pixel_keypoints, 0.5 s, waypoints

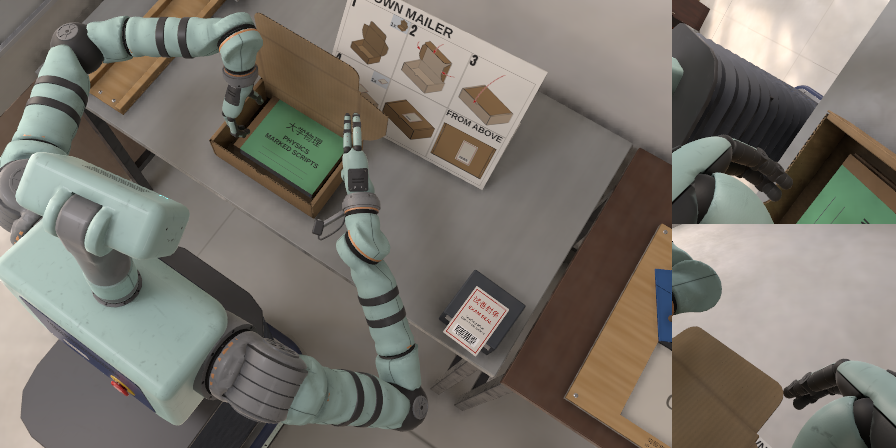R 26 -148 1180, -4 -63 78, -1 -78 -63, 81, tips 13 -10 103, 18 89 104, 3 90 105. L -173 -220 1321, 34 17 92, 51 -86 -3, 52, tips 13 -7 105, 18 -71 105, 3 -71 105. Base. Camera 1318, -1 -34 -94

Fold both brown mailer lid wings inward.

R478352492478340493475264494i500500500 L323227513381237489373284486t500499500i500500500m500500500 B500500500
